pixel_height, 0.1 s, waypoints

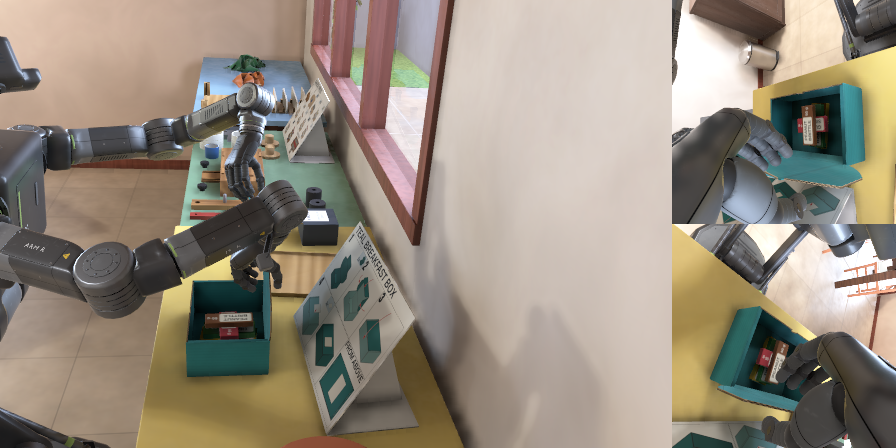R -93 664 1120, 34 87 35, -93 26 24, 38, tips 15 21 124, 21 73 125, 4 74 125, -12 74 122, -28 76 109. L -158 618 1475, 42 90 -13, 64 -19 75, 39, tips 15 -20 124, 21 -74 126, 4 -73 126, -13 -74 121, -28 -76 109. Base. Camera 925, 3 42 91, 100 -7 0

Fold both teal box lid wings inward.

R263288250501500501501t500500500m500499499r500500500l500500500 L257212249505540492501t500500500i501499501m500500500r500501500l500501500 B500499500
